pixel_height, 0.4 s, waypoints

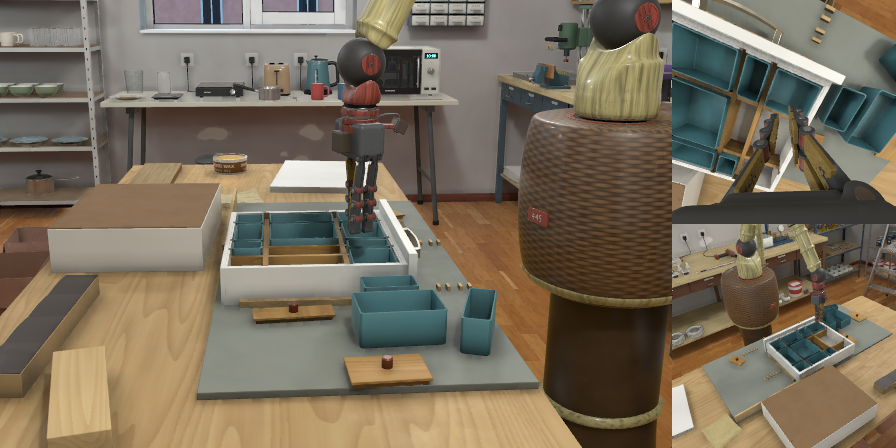R 39 365 1347, -1 100 2, 49 2 -87, 16. Base. Camera 509, 0 27 96, 100 0 0

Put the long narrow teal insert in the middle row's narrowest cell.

R421241137499454499500 B500500500
